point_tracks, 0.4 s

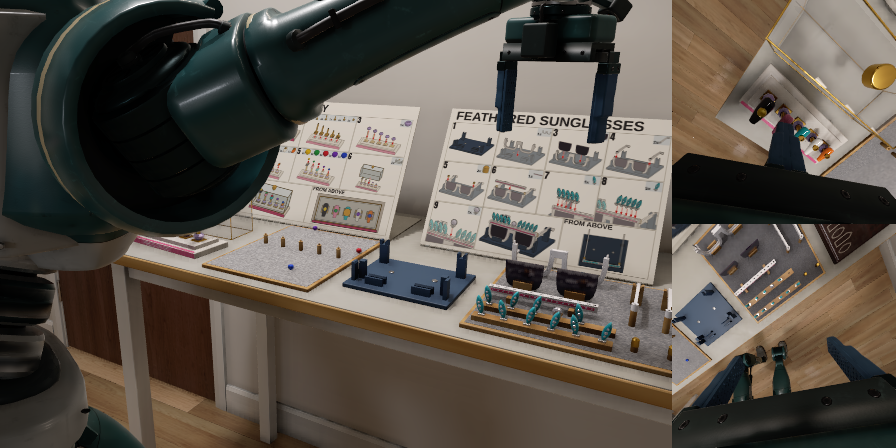R 247 -114 675, -1 96 28, 61 23 -76, 110. L -359 -60 1179, -1 96 28, 100 3 -6, 0. Base. Camera 376, 1 -96 -28
0: (558.7, 16.6, 0.641)
1: (500.7, 120.3, 0.724)
2: (599.9, 131.6, 0.625)
10: (154.1, 134.9, 1.145)
11: (163.7, 193.9, 1.179)
12: (154.1, 193.7, 1.180)
base: (0.000, 0.000, 0.000)

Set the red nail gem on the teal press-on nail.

0: (558.6, 15.6, 0.641)
1: (500.7, 119.5, 0.724)
2: (599.9, 130.6, 0.625)
10: (182.4, 121.1, 1.123)
11: (196.1, 181.7, 1.156)
12: (176.9, 181.4, 1.158)
